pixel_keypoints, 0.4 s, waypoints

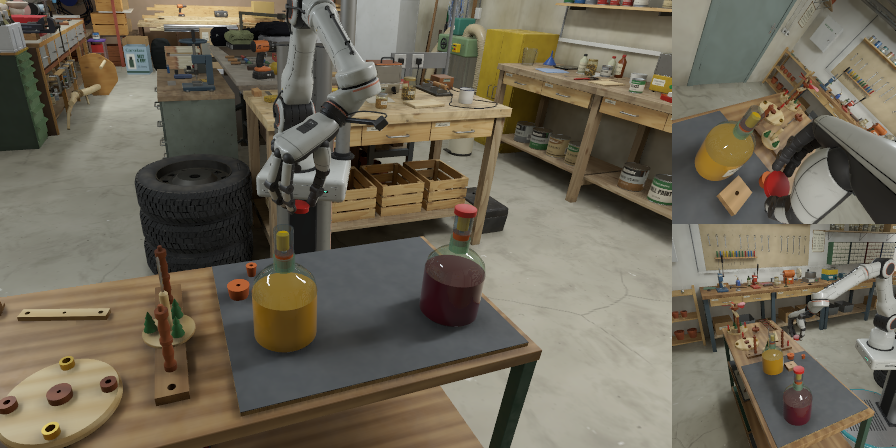R -88 -51 1019, -15 88 46, -81 15 -56, 38, tips 21 26 177, 34 85 179, 9 87 178, -14 61 79, -31 59 72. Base. Camera 690, 3 -89 -46

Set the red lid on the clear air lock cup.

R458376396461460398442464403t501513498i499491497m500496498r500500500l501500500 B500500500
